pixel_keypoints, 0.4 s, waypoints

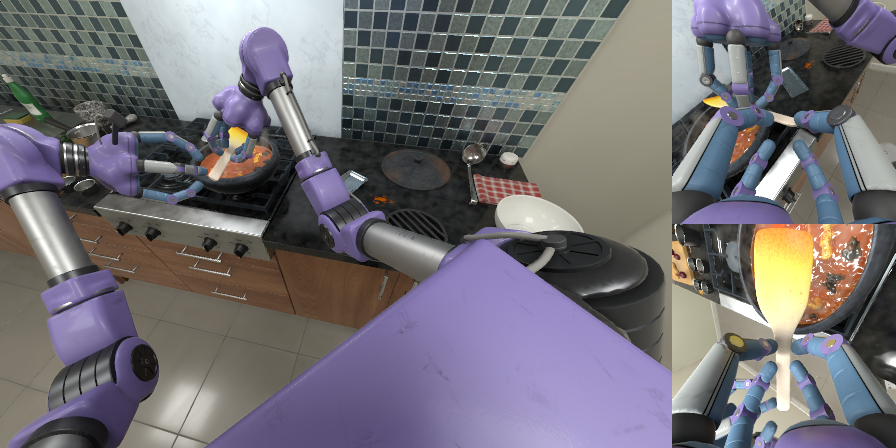R -297 -207 673, -55 55 63, 57 80 -20, 31, tips 0 -26 178, 26 1 178, 1 24 178, -26 -1 178. L -342 -128 581, 70 -6 71, 71 16 -68, 47, tips 0 33 179, 33 0 179, 0 -33 179, -33 0 179. Camera 604, 0 -66 -76

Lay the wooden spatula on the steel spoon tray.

R442358535426394548430410552t500502499i496499498m498496499r504501498 L243404390325415398319415415t500501500i502500500m500498500r498500500
